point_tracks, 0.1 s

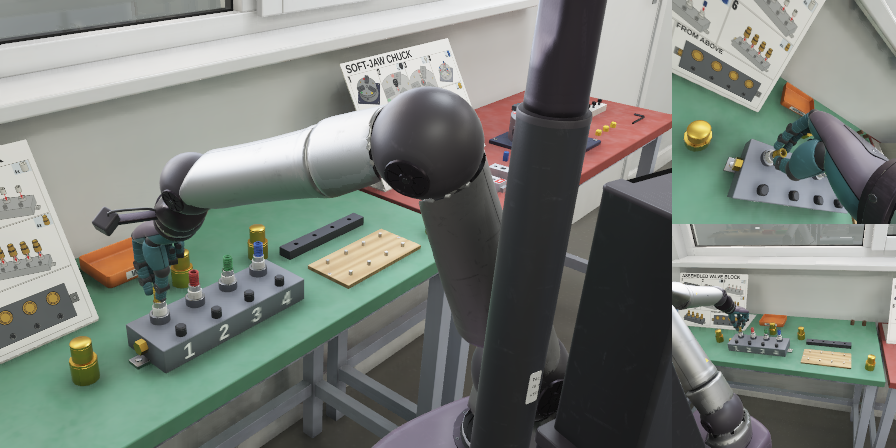R -262 93 1029, -4 89 46, -58 -39 72, 9, tips 14 33 125, 23 55 125, 6 59 125, -10 41 60, -21 40 54. Base. Camera 644, 2 -90 -44
0: (148.7, 213.2, 0.974)
1: (159.2, 291.4, 1.019)
2: (151.5, 282.4, 1.039)
3: (0.014, 0.033, 0.125)
4: (0.023, 0.055, 0.125)
5: (0.006, 0.059, 0.125)
6: (-0.010, 0.041, 0.060)
7: (-0.021, 0.040, 0.054)
base: (0.000, 0.000, 0.000)

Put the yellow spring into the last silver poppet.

0: (148.7, 213.2, 0.974)
1: (160.2, 292.5, 1.016)
2: (150.6, 281.3, 1.042)
3: (0.014, 0.029, 0.124)
4: (0.023, 0.060, 0.125)
5: (0.006, 0.063, 0.125)
